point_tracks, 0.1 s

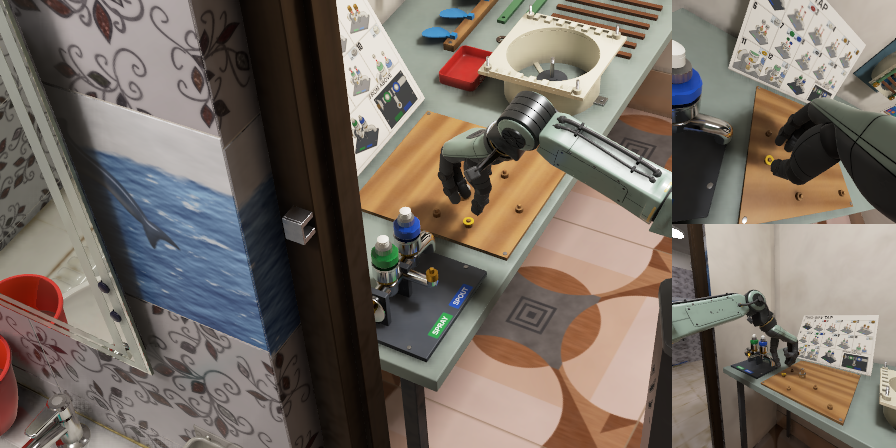R 223 -43 1886, 11 72 68, -55 -53 65, 24, tips 19 34 149, 31 77 150, 8 77 150, -13 48 80. Camera 1347, -10 -72 -68
0: (465.5, 142.6, 1.804)
1: (475.6, 204.4, 1.872)
2: (459.3, 191.1, 1.900)
3: (0.019, 0.034, 0.149)
4: (0.031, 0.077, 0.150)
5: (0.008, 0.077, 0.150)
6: (-0.013, 0.048, 0.080)

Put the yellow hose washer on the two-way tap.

0: (465.8, 151.9, 1.817)
1: (475.8, 212.8, 1.885)
2: (459.6, 199.3, 1.913)
3: (0.020, 0.034, 0.149)
